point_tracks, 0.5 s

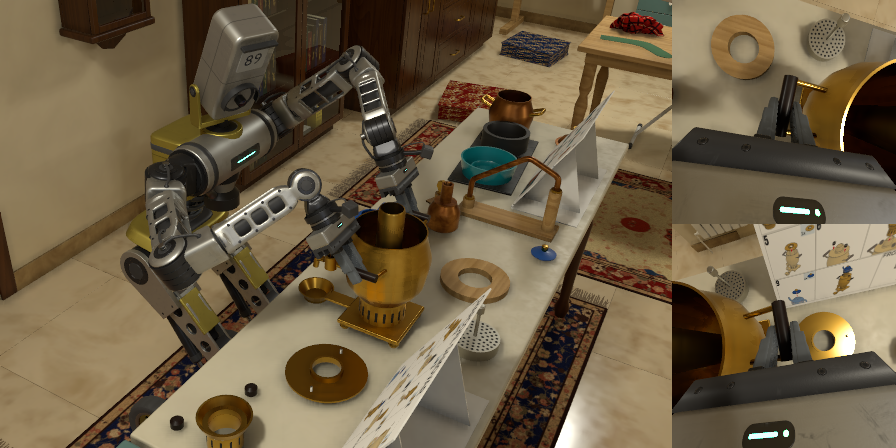R 44 100 1459, 50 85 17, -48 44 -76, 18. L 172 -20 1665, 37 88 29, -48 44 -76, 18. Base. Camera 1056, 5 -85 -52
0: (326.4, 222.1, 1.438)
1: (361.4, 268.7, 1.474)
2: (352.7, 278.1, 1.445)
10: (392.8, 166.1, 1.630)
11: (407.7, 217.9, 1.651)
12: (414.4, 210.7, 1.679)
base: (0.000, 0.000, 0.000)

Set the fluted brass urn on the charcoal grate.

0: (326.5, 222.8, 1.438)
1: (363.8, 266.4, 1.484)
2: (349.2, 282.3, 1.436)
10: (392.5, 166.9, 1.632)
11: (405.3, 221.2, 1.643)
12: (416.3, 208.9, 1.691)
